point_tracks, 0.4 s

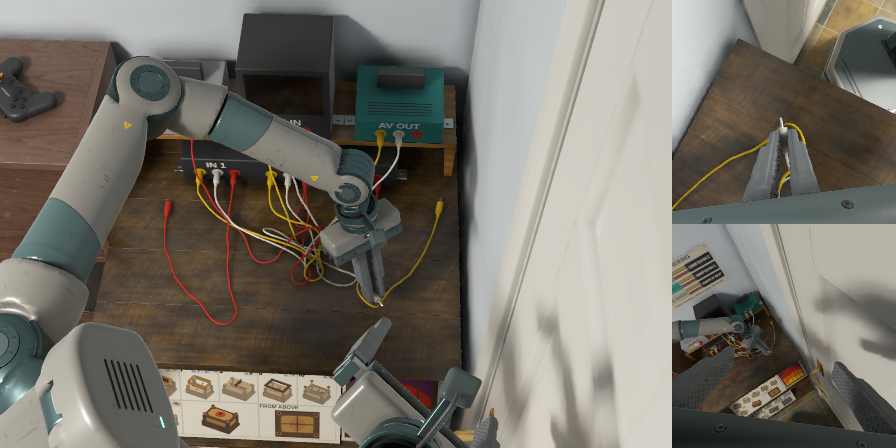R 92 151 922, 23 -19 95, 73 68 -4, 128. L 64 115 1668, 16 73 67, -85 45 -29, 11. Base. Camera 1527, -1 -56 -83
0: (412.5, 429.8, 0.807)
1: (374.5, 327.3, 0.924)
2: (488.1, 432.7, 0.919)
10: (362.2, 240.0, 1.588)
11: (364.5, 293.6, 1.664)
12: (379.5, 285.2, 1.673)
base: (0.000, 0.000, 0.000)

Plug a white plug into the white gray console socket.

0: (412.9, 429.2, 0.807)
1: (374.8, 326.9, 0.925)
2: (488.4, 432.2, 0.919)
10: (362.3, 200.6, 1.539)
11: (354.5, 255.9, 1.617)
12: (366.4, 256.5, 1.616)
